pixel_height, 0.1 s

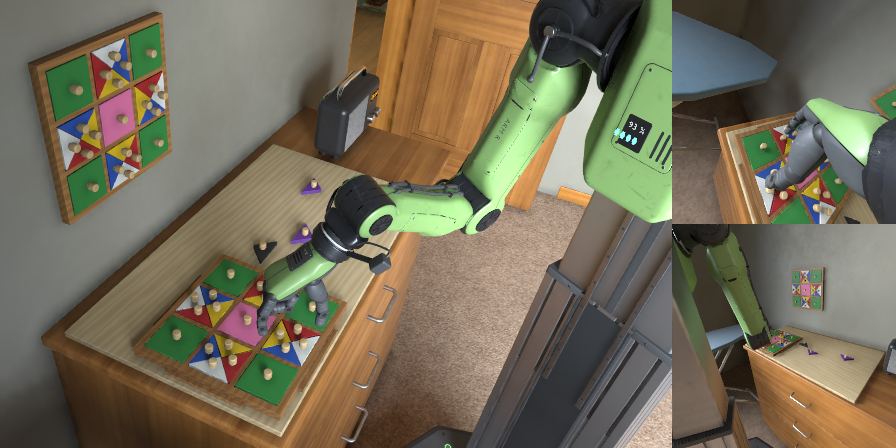R 8 666 603, 5 100 0, -96 5 -28, 49, tips 15 2 125, 15 90 126, 6 43 74, -10 40 66. Base. Camera 802, 7 61 79, 99 -11 0

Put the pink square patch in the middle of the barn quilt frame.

R311331157497487499499t500500500i500500500m500500499r500500499
